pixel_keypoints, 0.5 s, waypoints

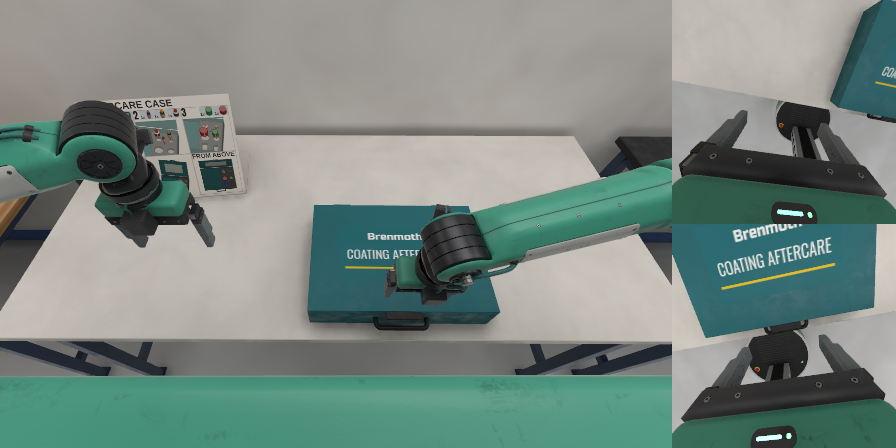R 153 126 596, 0 46 89, 100 2 -1, 100. L -272 25 536, 0 58 82, 100 0 1, 105. Base. Head 0 54. Camera 786, 0 -58 -82

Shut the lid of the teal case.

done
